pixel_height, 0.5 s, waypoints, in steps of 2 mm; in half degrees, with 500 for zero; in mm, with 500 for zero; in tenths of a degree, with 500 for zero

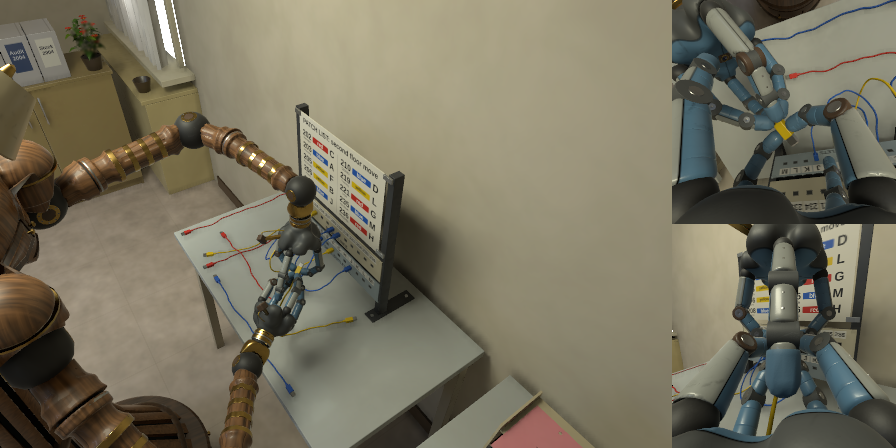R -106 1023 935, 40 -31 86, 73 67 -10, 3, tips 0 -11 176, 12 0 177, -1 11 177, -11 0 177. L -95 1019 958, -5 99 -11, -90 0 43, 14, tips 0 17 162, 117 0 177, -1 -17 162, -115 0 177. Base. Camera 2049, 1 65 76, 100 -2 0

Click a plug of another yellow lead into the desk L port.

R293277516500500500497t500510493i480500488m500482489r520501487 L294250550500500500505t500502500i517500490m500498500r483500491 B500500500
